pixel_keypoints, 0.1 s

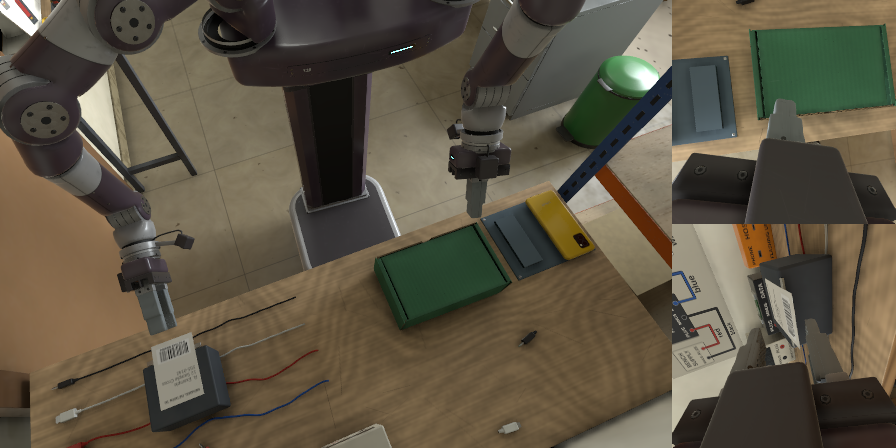R -318 185 713, 34 94 -10, -9 13 99, 45. L 264 -28 742, 8 89 45, -100 9 -1, 0. Base. Camera 1629, -3 -44 -90

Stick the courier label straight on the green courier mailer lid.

R311571496325668496336660497 L642386500 B500500500
